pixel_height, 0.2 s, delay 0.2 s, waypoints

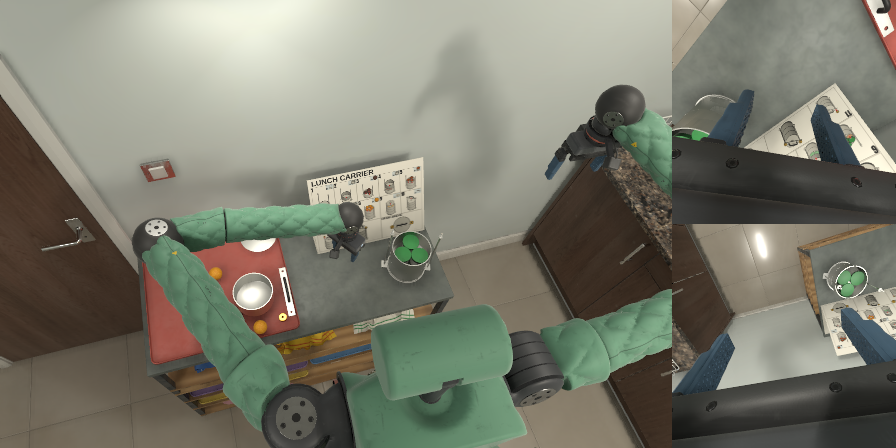R 593 917 699, 0 100 0, -97 0 -23, 110. L 69 1366 701, 0 100 0, -78 0 62, 60. Base. Camera 1611, 3 86 51, 100 -3 0

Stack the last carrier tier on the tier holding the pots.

R572168694500500499500 L314265222500530500500 B500500500
